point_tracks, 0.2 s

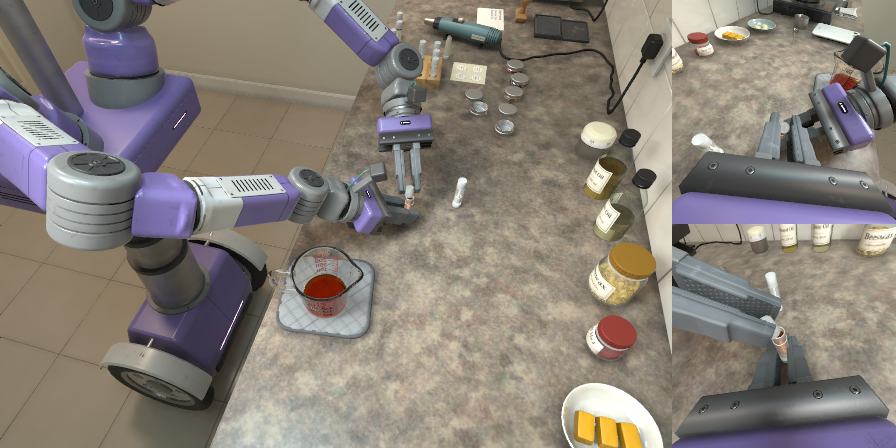R 133 -22 842, 84 10 54, 30 73 -61, 15. L 130 -68 801, 6 98 -17, -100 7 5, 15. Camera 664, -3 -63 -77
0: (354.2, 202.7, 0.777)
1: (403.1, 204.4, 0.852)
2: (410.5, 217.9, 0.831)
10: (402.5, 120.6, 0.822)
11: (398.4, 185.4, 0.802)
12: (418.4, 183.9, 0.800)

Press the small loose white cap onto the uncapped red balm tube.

0: (354.2, 202.8, 0.778)
1: (404.6, 207.2, 0.848)
2: (408.9, 215.0, 0.836)
10: (402.9, 121.6, 0.823)
11: (401.6, 186.0, 0.802)
12: (416.1, 184.9, 0.801)
